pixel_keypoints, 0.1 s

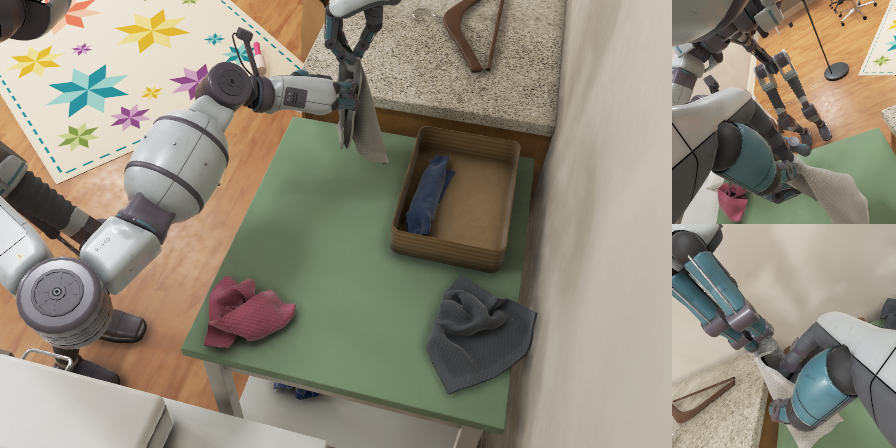R 1 -275 1300, 42 -29 86, 88 36 -31, 26, tips 21 35 154, 30 81 155, 5 82 155. L 34 -325 1235, 1 65 76, 100 4 -4, 0, tips 25 -51 152, 29 -71 155, 6 -64 152. Camera 1079, -1 -65 -76

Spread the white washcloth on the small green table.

R472314510487296510511308508t500500500i500500500 L518155500t500478491i500518493m501503498
